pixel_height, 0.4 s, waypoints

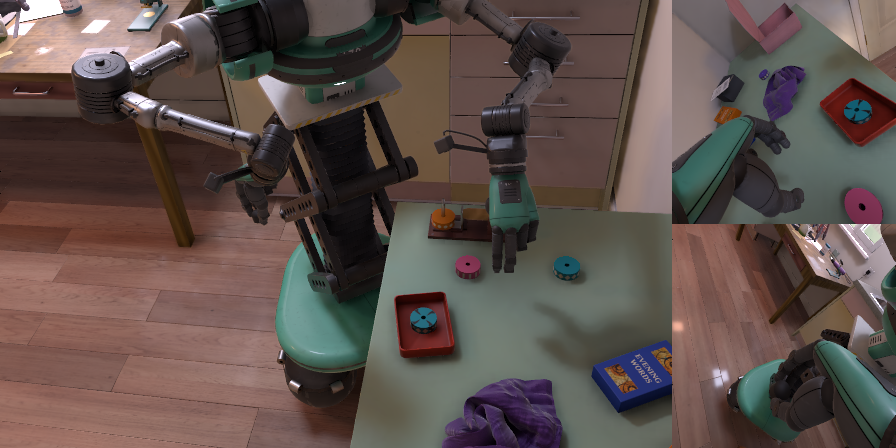R -231 854 989, 1 100 -1, -51 2 86, 18, tips 15 31 124, 24 64 124, 6 64 124, -11 43 56, -22 42 51. L 187 884 876, 0 100 -1, 3 1 100, 54, tips 15 -12 124, 24 -81 125, 6 -81 125, -10 -40 66, -21 -39 59. Base. Camera 993, -7 67 74, 99 10 0

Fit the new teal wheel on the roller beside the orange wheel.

R258213139500500500486t502519494i499490497m500491496r500500500l501499501 L547230110500500500499t500500500i500501500m500501500r500500500l500500500 B500500500
